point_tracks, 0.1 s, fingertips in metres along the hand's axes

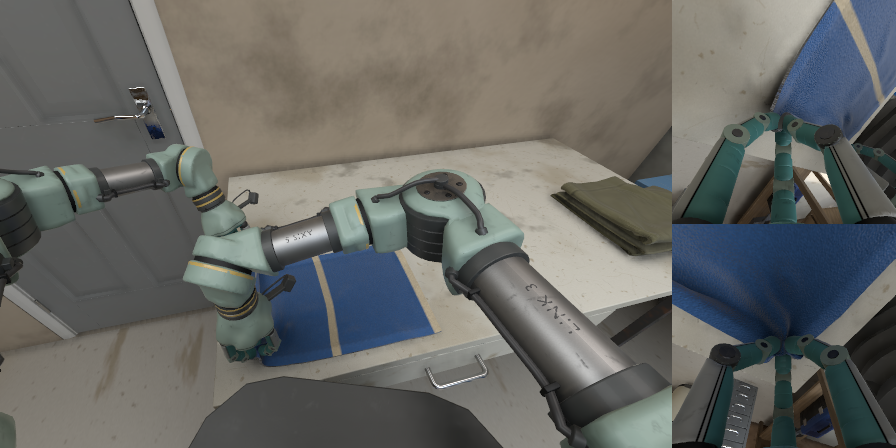R -146 229 525, -1 74 67, 26 65 -71, 5, tips 0 -13 146, 9 4 146, -8 4 146. L -199 85 654, 37 83 42, 92 -26 -30, 0, tips 0 4 147, 9 -7 149, -5 -4 149. Base. Head 6 42. Camera 1331, 0 -74 -67
0: (241.8, 312.8, 0.444)
1: (255.1, 340.9, 0.534)
2: (255.9, 353.9, 0.516)
3 thumb: (0.000, -0.013, 0.146)
4 index: (0.009, 0.004, 0.146)
5 middle: (-0.008, 0.004, 0.146)
10: (219.9, 216.1, 0.604)
11: (251.9, 258.9, 0.651)
12: (244.7, 260.8, 0.657)
13 thumb: (0.000, 0.004, 0.147)
14 index: (0.009, -0.007, 0.149)
15 middle: (-0.005, -0.004, 0.149)
base: (0.000, 0.000, 0.000)
head: (0.104, 0.733)

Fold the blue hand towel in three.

0: (246.8, 303.7, 0.430)
1: (259.6, 327.5, 0.529)
2: (258.4, 354.3, 0.493)
3 thumb: (0.000, 0.014, 0.129)
4 index: (-0.024, -0.014, 0.118)
5 middle: (0.024, -0.014, 0.118)
10: (227.0, 204.9, 0.589)
11: (265.8, 247.7, 0.636)
12: (239.5, 255.0, 0.647)
13 thumb: (0.000, -0.025, 0.126)
14 index: (-0.028, 0.016, 0.115)
15 middle: (0.031, 0.018, 0.114)
